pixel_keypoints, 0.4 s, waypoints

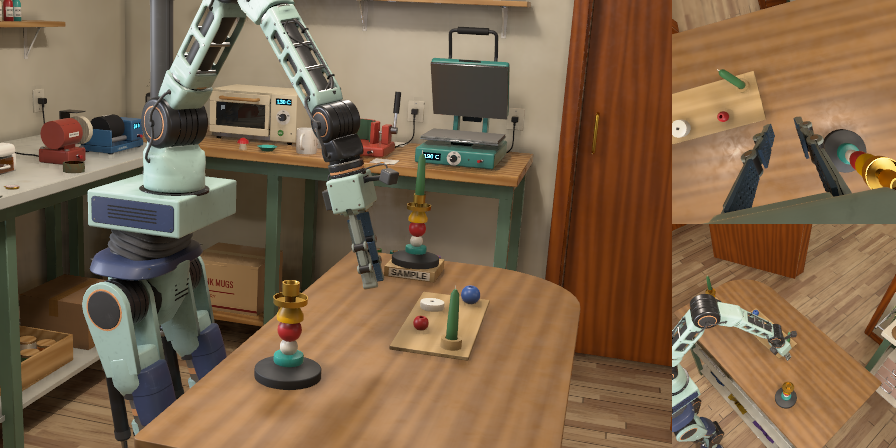R 64 89 1611, 23 96 12, -27 19 -94, 38. Base. Camera 624, 4 -97 -24

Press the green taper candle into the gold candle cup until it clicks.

R572520562606598548596609553
